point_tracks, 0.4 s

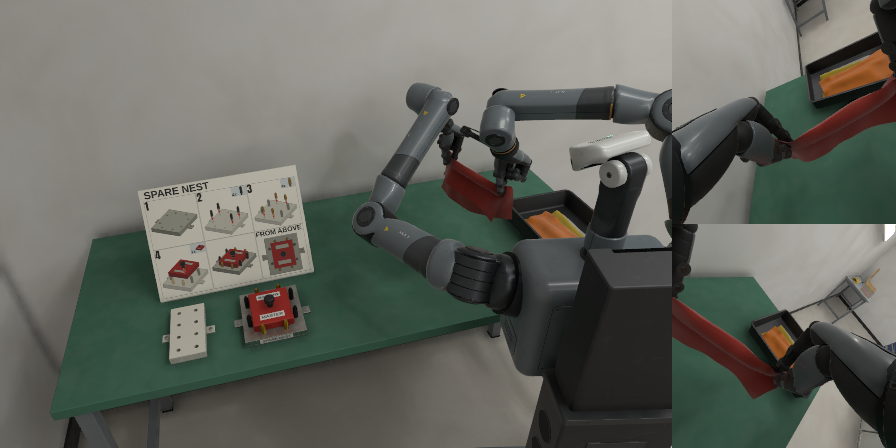R 433 -97 1355, -1 83 56, 80 -32 50, 0, tips 15 33 124, 23 46 123, 6 44 66, -13 42 59. L 318 -181 1481, 1 86 52, -80 32 -51, 0, tips 13 -41 124, 24 -52 125, 6 -45 63, -14 -43 56. Base. Camera 1778, -6 -82 -58
0: (512.7, 142.7, 1.288)
1: (500.7, 186.5, 1.350)
2: (505.7, 184.3, 1.360)
3: (0.015, 0.033, 0.124)
4: (0.023, 0.046, 0.123)
5: (0.006, 0.044, 0.066)
6: (-0.013, 0.042, 0.059)
10: (452.5, 117.9, 1.418)
11: (445.6, 159.7, 1.476)
12: (450.5, 157.9, 1.486)
13: (0.013, -0.041, 0.124)
14: (0.024, -0.052, 0.125)
15: (0.006, -0.045, 0.063)
16: (-0.014, -0.043, 0.056)
base: (0.000, 0.000, 0.000)

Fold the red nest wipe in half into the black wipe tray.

0: (512.7, 142.7, 1.287)
1: (500.8, 186.5, 1.349)
2: (505.7, 184.3, 1.359)
3: (0.017, 0.044, 0.121)
4: (0.022, 0.041, 0.121)
10: (452.6, 117.8, 1.418)
11: (445.6, 159.7, 1.475)
12: (450.5, 157.8, 1.486)
13: (0.018, -0.055, 0.118)
14: (0.022, -0.037, 0.119)
15: (0.006, -0.045, 0.064)
16: (-0.013, -0.042, 0.056)
base: (-0.020, 0.002, -0.229)
